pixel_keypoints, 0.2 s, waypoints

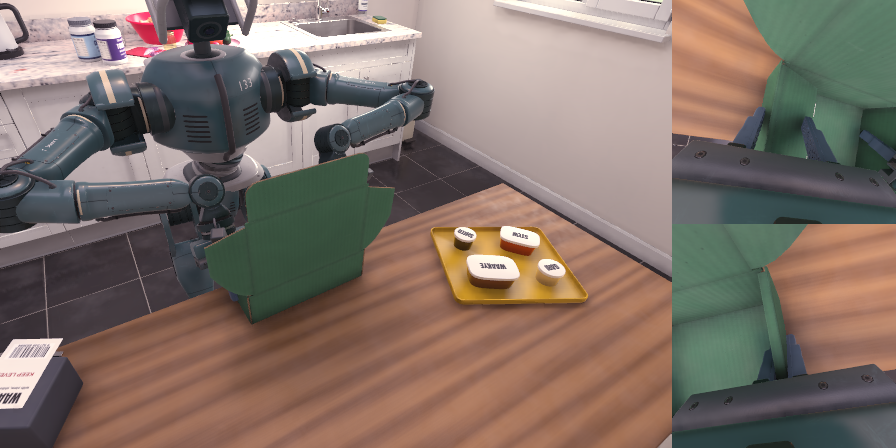R -193 135 795, 24 95 22, -83 31 -45, 9. L 3 28 873, 5 99 9, -82 10 -57, 52. Base. Camera 1473, 3 -79 -61

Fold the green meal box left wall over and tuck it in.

R384520508407601502398608507 L492450505488536521513525510 B500500500
